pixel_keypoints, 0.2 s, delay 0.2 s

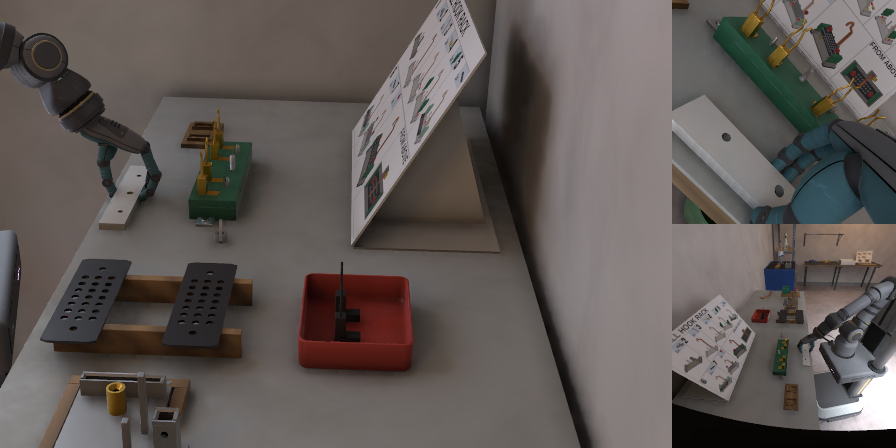R -291 -48 1447, -2 90 43, 100 3 -2, 30, tips 13 17 104, 20 60 105, 5 60 105. Base. Camera 602, 3 -90 -43

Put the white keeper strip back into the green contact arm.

R288314496281436496306437497t501514497i499493499m500494498 B500500500
